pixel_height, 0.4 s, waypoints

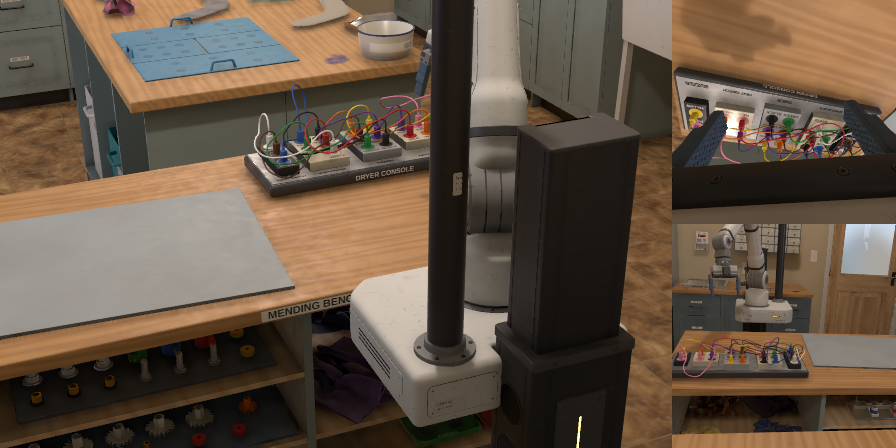R 195 678 2029, -19 96 22, -75 0 -66, 110. Base. Camera 937, -1 44 90, 100 2 0

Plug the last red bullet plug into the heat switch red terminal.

R442081265496499498500
